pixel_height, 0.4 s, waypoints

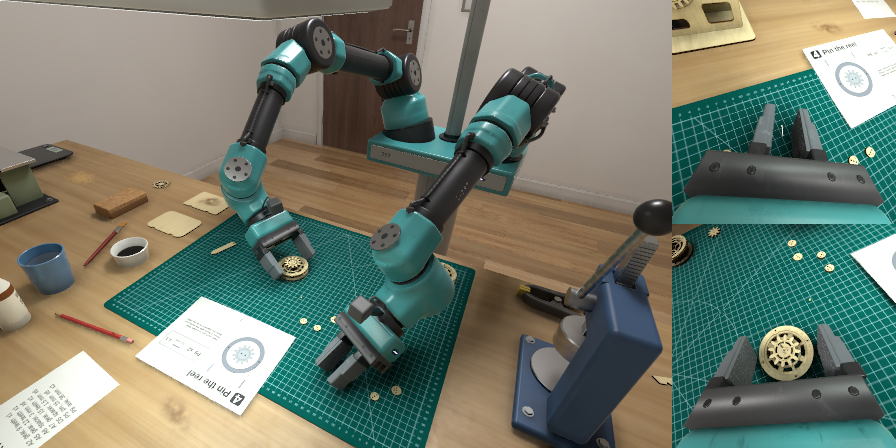R -76 475 574, 60 58 -55, -68 0 -73, 76. L 10 478 326, -71 54 -46, -54 0 84, 24. Camera 503, 2 55 83, 100 -3 0

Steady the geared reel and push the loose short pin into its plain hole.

R292261028500500500500 L333365030501500500500
